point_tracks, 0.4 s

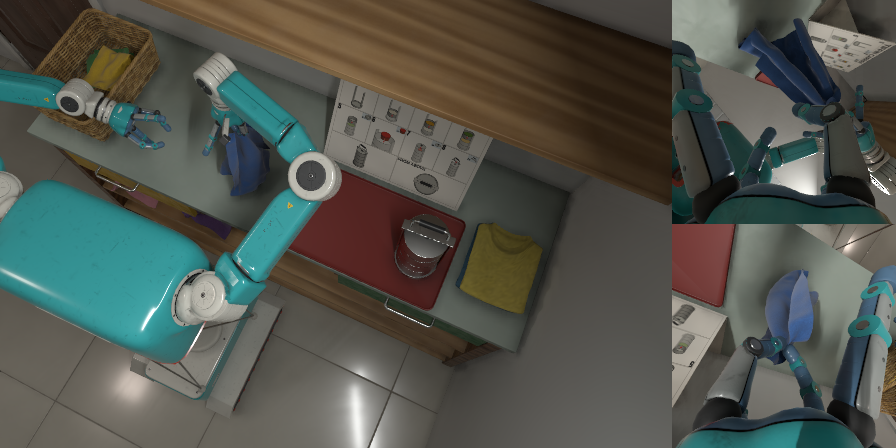R -237 -227 1213, 1 34 94, -70 -67 25, 0, tips 0 -6 122, 95 0 109, 0 7 122, -95 0 109. L -435 -222 1267, 87 38 31, 27 -90 33, 30, tips 0 21 123, 96 0 108, 0 -22 123, -96 0 109. Base. Camera 1330, 0 -34 -94
0: (225.8, 100.9, 1.100)
1: (239.3, 131.5, 1.210)
2: (233.9, 126.3, 1.215)
3: (0.000, -0.006, 0.122)
4: (0.095, 0.000, 0.109)
5: (0.000, 0.007, 0.122)
6: (-0.095, 0.000, 0.109)
10: (114.2, 113.5, 1.230)
11: (166.0, 126.5, 1.275)
12: (158.3, 143.2, 1.259)
13: (0.000, 0.021, 0.123)
14: (0.096, 0.000, 0.108)
15: (0.000, -0.022, 0.123)
16: (-0.096, 0.000, 0.109)
base: (0.000, 0.000, 0.000)

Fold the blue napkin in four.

0: (221.1, 100.7, 1.077)
1: (235.6, 131.6, 1.188)
2: (229.4, 127.0, 1.192)
3: (0.000, -0.002, 0.121)
4: (0.097, 0.000, 0.108)
5: (0.000, 0.002, 0.120)
6: (-0.097, 0.000, 0.108)
10: (114.0, 113.5, 1.229)
11: (165.9, 126.4, 1.275)
12: (158.2, 143.1, 1.258)
16: (-0.097, 0.000, 0.108)
